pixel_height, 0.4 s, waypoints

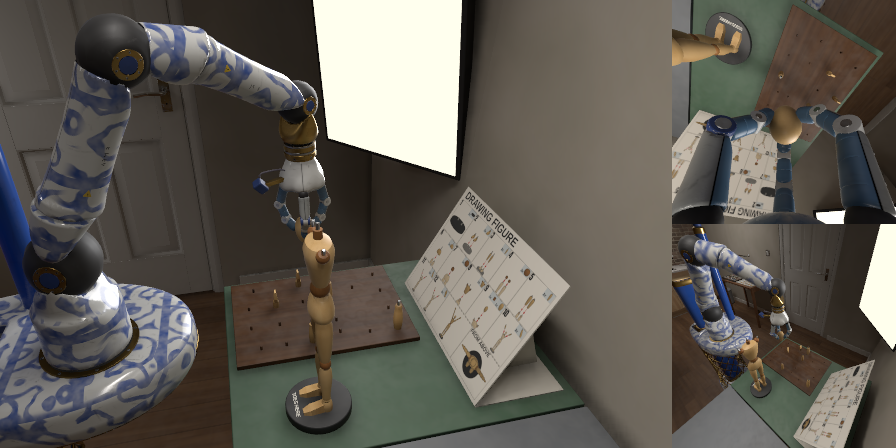R -72 524 927, 1 100 0, -11 0 99, 28, tips 0 -21 146, 21 12 146, -19 11 146. Base. Camera 828, -1 49 87, 100 2 0

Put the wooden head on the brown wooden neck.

R307181441499500501486t500510496i489494495m513491494 B500500500
